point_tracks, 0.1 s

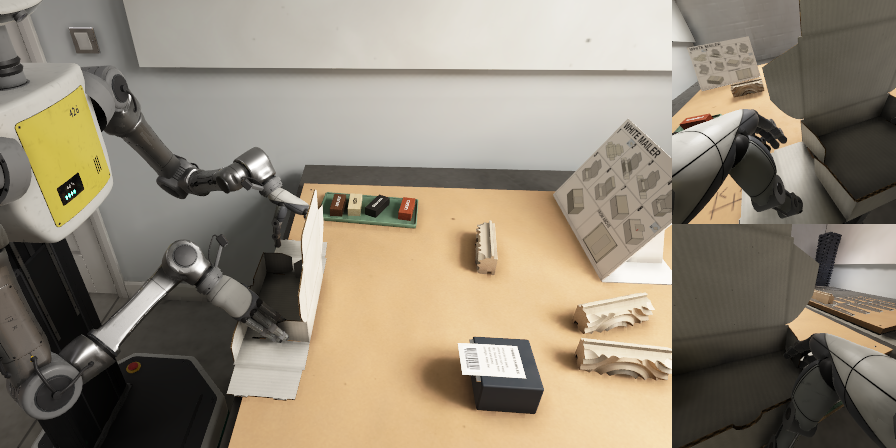R -155 211 1093, 45 54 71, 66 34 -67, 104, tips 8 -20 128, 27 117 132, 5 128 128, -8 118 129. L -106 50 1250, 2 99 16, -99 0 12, 80, tips 11 -3 134, 25 -99 135, 6 -99 135, -11 -100 131. Base. Camera 805, -2 -83 -56
0: (236.2, 292.2, 1.007)
1: (252.6, 302.9, 1.135)
2: (283.1, 328.3, 1.052)
3: (0.008, -0.020, 0.128)
4: (0.027, 0.117, 0.132)
5: (0.005, 0.128, 0.128)
6: (-0.008, 0.118, 0.129)
10: (293.0, 196.4, 1.231)
11: (275.9, 241.9, 1.256)
12: (313.4, 242.1, 1.245)
13: (0.011, -0.003, 0.134)
14: (0.025, -0.099, 0.135)
15: (0.006, -0.099, 0.135)
16: (-0.011, -0.100, 0.131)
base: (0.000, 0.000, 0.000)

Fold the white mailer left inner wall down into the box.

0: (237.2, 294.1, 1.008)
1: (252.9, 303.7, 1.136)
2: (283.7, 329.8, 1.055)
4: (0.025, 0.118, 0.131)
5: (0.006, 0.120, 0.131)
6: (-0.011, 0.114, 0.131)
10: (293.3, 196.8, 1.230)
11: (276.1, 242.2, 1.256)
12: (313.7, 242.4, 1.245)
15: (0.006, -0.098, 0.135)
